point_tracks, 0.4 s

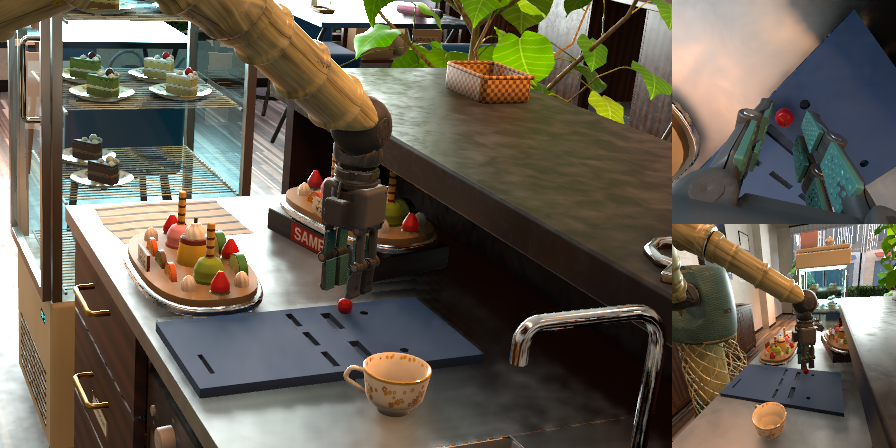R 16 80 1637, -8 95 31, 78 26 -57, 34. Base. Camera 657, 8 -95 -31
0: (353.2, 199.8, 1.600)
1: (331.7, 272.8, 1.653)
2: (360.4, 283.3, 1.622)
base: (0.000, 0.000, 0.000)

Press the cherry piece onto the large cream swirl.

0: (353.0, 202.6, 1.601)
1: (332.0, 275.7, 1.654)
2: (360.7, 286.0, 1.623)
